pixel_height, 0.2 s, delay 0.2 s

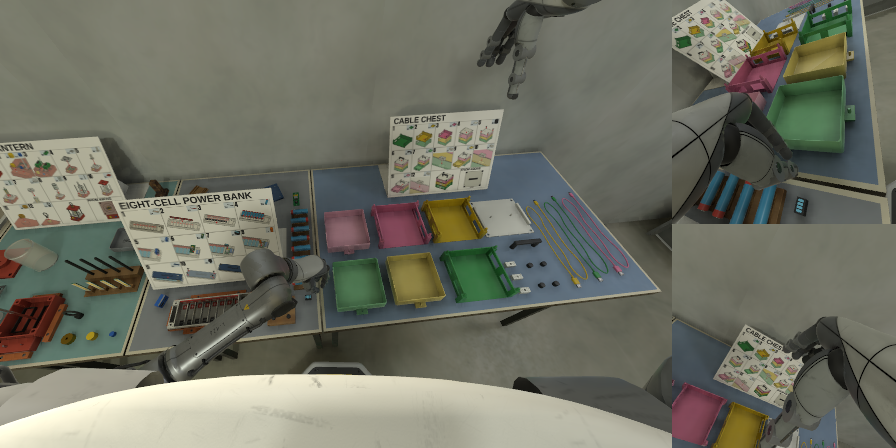R 301 232 499, 0 100 0, 1 0 100, 104, tips 9 -10 133, 25 112 135, 7 113 135, -11 113 131. L -49 710 268, 10 99 -10, -75 0 -66, 0, tips 17 -40 135, 17 -62 136, 6 -47 80, -11 -44 71. Base. Camera 788, 0 82 57, 100 0 0

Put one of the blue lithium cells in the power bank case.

R496073557 L310281076504453506512t499509500i499491500m500500500r500500501 B500500500
